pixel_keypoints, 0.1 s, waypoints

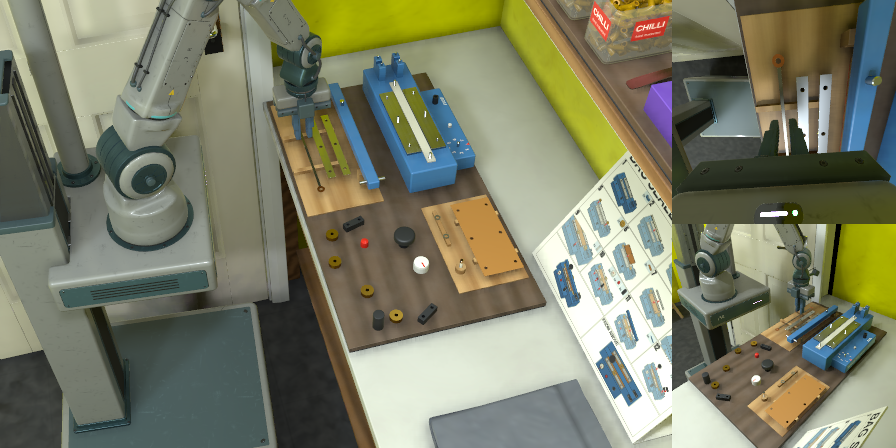R -69 -195 1912, 1 65 76, 96 -20 17, 14. Camera 1383, 0 -65 -76

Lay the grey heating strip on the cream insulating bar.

R465297501459364501474360501
